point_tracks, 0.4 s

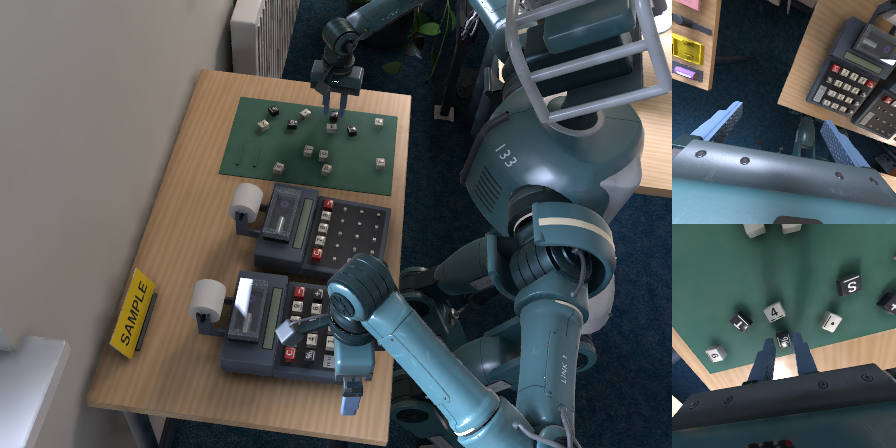R -4 -266 1647, -6 61 79, -98 -18 6, 25. L 15 199 982, -6 61 79, -4 -80 60, 110. Base. Camera 1963, 7 -61 -79
0: (336.7, 68.5, 1.551)
1: (342.9, 110.3, 1.645)
2: (323.7, 107.0, 1.648)
10: (353.3, 323.4, 0.887)
11: (343.9, 324.7, 1.022)
12: (348.2, 410.8, 0.943)
base: (0.000, 0.000, 0.000)

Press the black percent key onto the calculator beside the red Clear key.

0: (336.7, 73.7, 1.563)
1: (339.5, 114.4, 1.657)
2: (327.1, 112.3, 1.659)
10: (353.3, 323.5, 0.887)
11: (343.9, 324.8, 1.022)
12: (348.3, 410.8, 0.943)
